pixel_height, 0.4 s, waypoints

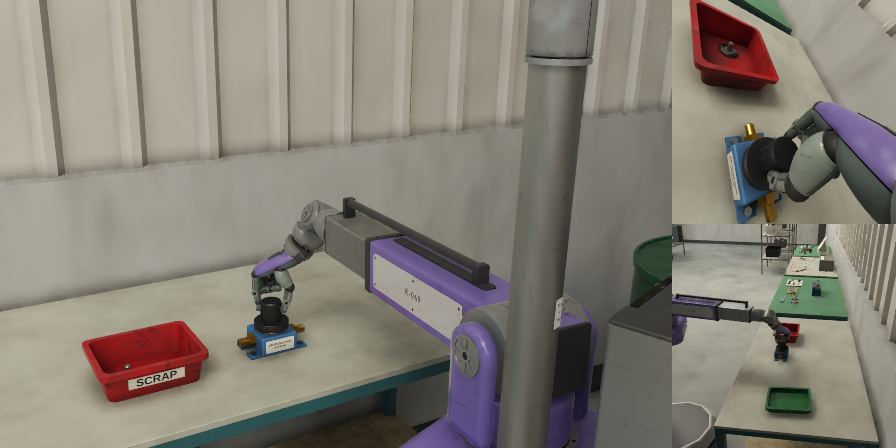R -138 663 1479, 1 100 -1, -96 1 28, 18, tips 12 19 122, 17 72 123, 7 32 76, -8 29 69, -16 30 59. Camera 759, 0 31 95, 100 -1 0

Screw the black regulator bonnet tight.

R270305095501599500485t510532489i503467490m500499495r500500496l500502498
